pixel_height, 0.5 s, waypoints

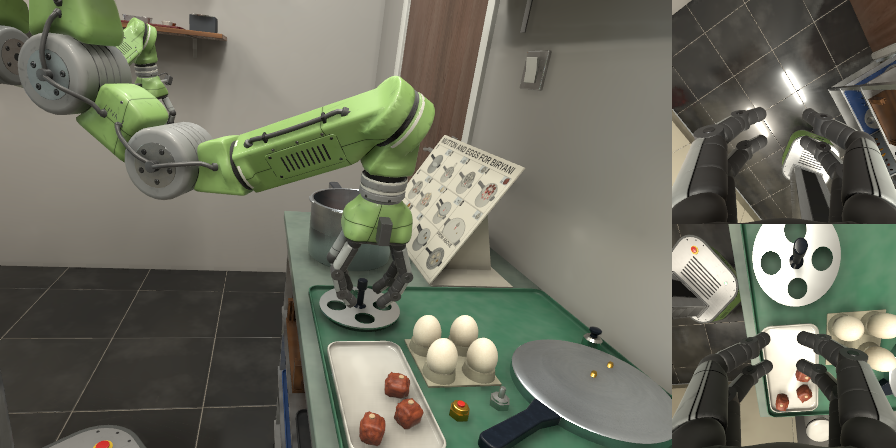R 72 297 569, -1 99 11, 99 0 11, 29, tips 18 -22 147, 18 22 147, -18 22 147, -18 -22 146. L -518 216 1344, 8 98 19, 91 0 -41, 40, tips 18 28 147, 18 -28 146, -18 -28 146, -18 28 146. Base. Camera 409, 3 33 94, 99 -10 0

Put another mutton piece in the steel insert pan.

R374370081497521500501i500500500m500500500r500500500 L156126193500500500501t500500500i500500500m500500500r500500500 B501500500
